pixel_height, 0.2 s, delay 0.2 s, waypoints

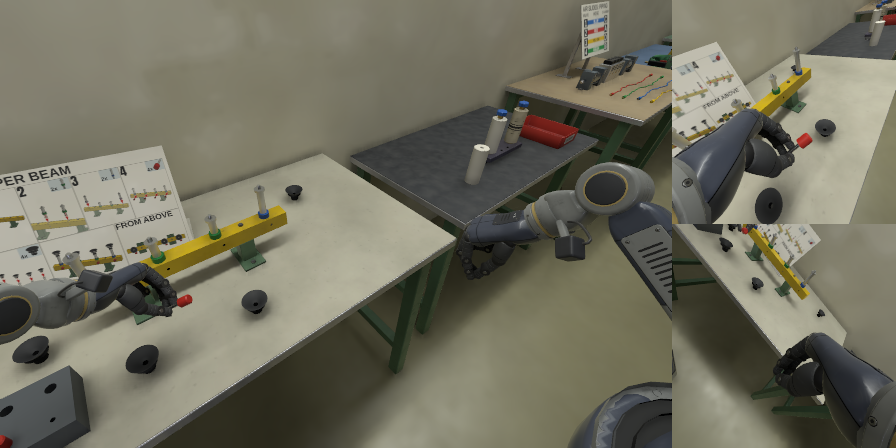R 252 433 396, 0 100 0, -84 0 54, 0, tips 15 43 124, 24 52 125, 6 52 125, -10 41 60, -21 41 55. L -305 480 357, 42 90 10, 8 8 -99, 1, tips 15 -36 124, 24 -54 125, 6 -52 126, -10 -42 56, -22 -41 51. Base. Head -17 39. Camera 625, 0 63 78, 100 0 0

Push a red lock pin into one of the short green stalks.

R475270192t500503499i499498499m500498499r500500500l500500500 L157293189514541482499t501488496i499506498m500506497r501501501l500500500 B500500500 E500500
